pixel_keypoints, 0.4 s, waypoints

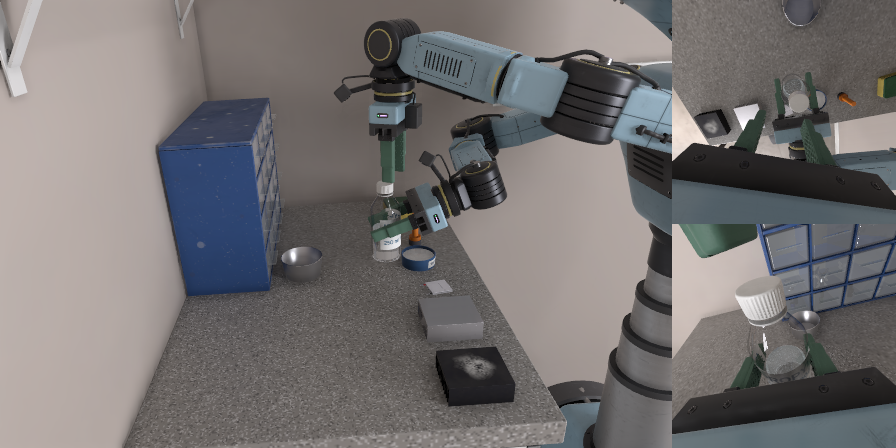R 76 6 948, -92 37 16, -2 -43 90, 54. L 100 -94 875, 5 91 42, 39 -40 83, 50. Camera 523, -5 -91 -42

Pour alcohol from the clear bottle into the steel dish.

R609476487550524489546501481 L556316504
